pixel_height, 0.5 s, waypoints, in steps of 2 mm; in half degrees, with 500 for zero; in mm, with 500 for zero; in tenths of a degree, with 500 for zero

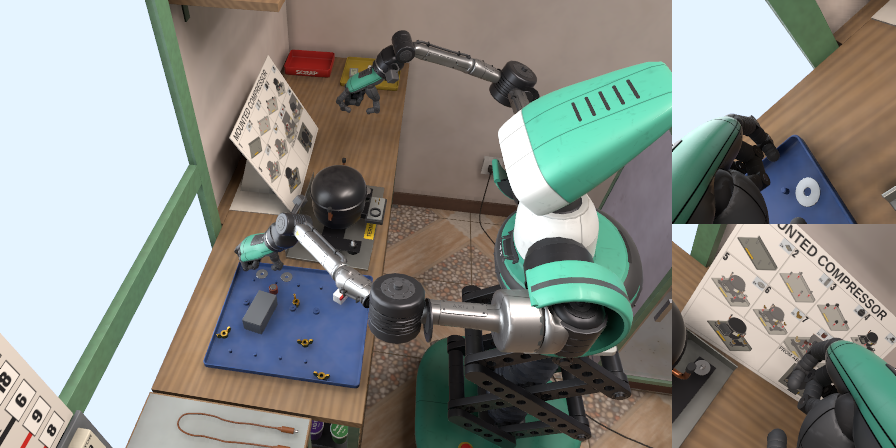R 63 811 1183, 1 100 -1, -99 1 14, 25, tips 16 19 107, 17 74 108, 6 44 74, -10 40 66, -22 39 59. L -189 1004 804, -1 100 1, 97 1 -25, 37, tips 15 -10 115, 15 -81 111, 6 -43 74, -10 -40 66, -22 -39 60. Base. Camera 1848, 0 73 69, 100 0 0

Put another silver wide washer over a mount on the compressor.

R358113519t500500500m500500500r500500500l500500500 L261272407499501500492t501495492i501505497m500500501r500499500l501500500 B500500500
